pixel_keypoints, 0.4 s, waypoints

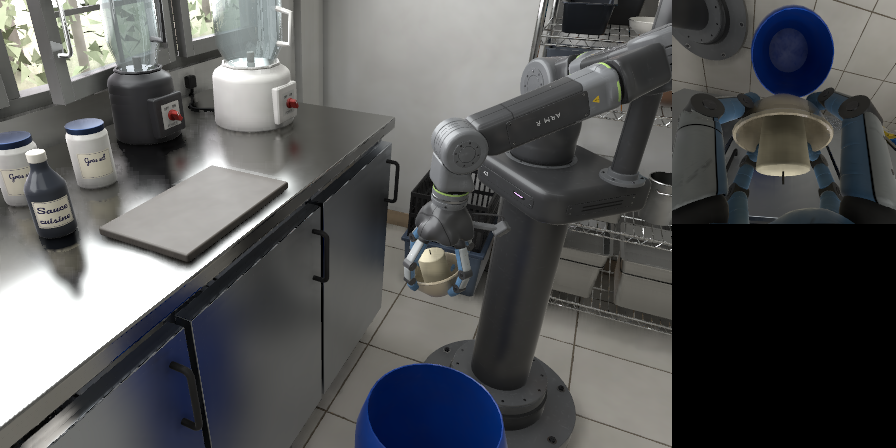R 181 93 935, -5 87 50, -85 22 -47, 79, tips 0 -47 146, 45 0 146, 1 48 146, -50 0 146. Camera 1297, 1 -87 -49

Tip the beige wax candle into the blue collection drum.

R627537487645610476609637489t500510498i484499496m500484497r516500498
